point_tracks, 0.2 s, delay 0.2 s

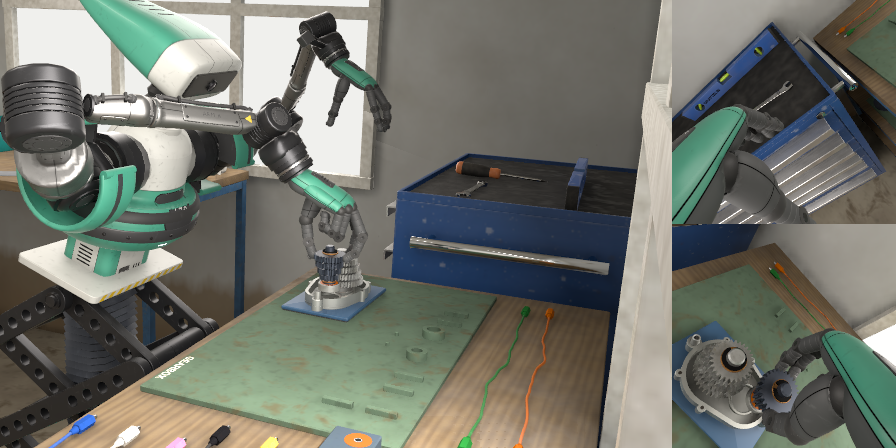R -10 44 1197, -5 97 24, 99 7 -12, 41, tips 16 19 124, 24 75 125, 6 75 125, -10 42 56, -22 42 51. L 42 -213 1601, -5 97 23, -92 -13 37, 96, tips 15 12 123, 21 -106 124, 4 -106 125, -13 -107 122, -28 -104 102. Base. Camera 422, 5 -97 -23
0: (332.3, 176.5, 1.169)
1: (310.1, 249.5, 1.201)
2: (347.9, 252.5, 1.194)
3: (0.016, 0.019, 0.124)
4: (0.024, 0.075, 0.125)
5: (0.006, 0.075, 0.125)
6: (-0.010, 0.042, 0.056)
7: (-0.022, 0.042, 0.051)
10: (358.0, 64.9, 1.574)
11: (329.8, 120.3, 1.623)
12: (380.5, 124.8, 1.580)
13: (0.015, 0.012, 0.123)
14: (0.021, -0.106, 0.124)
15: (0.004, -0.106, 0.125)
16: (-0.013, -0.107, 0.122)
17: (-0.028, -0.104, 0.102)
base: (0.000, 0.000, 0.000)

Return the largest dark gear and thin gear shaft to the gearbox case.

0: (329.4, 175.4, 1.171)
1: (311.9, 248.6, 1.202)
2: (340.1, 251.0, 1.196)
3: (0.018, 0.051, 0.115)
4: (0.022, 0.059, 0.121)
5: (0.006, 0.059, 0.120)
6: (-0.010, 0.042, 0.057)
7: (-0.021, 0.041, 0.052)
10: (357.7, 64.7, 1.574)
11: (329.6, 120.2, 1.623)
12: (380.3, 124.7, 1.580)
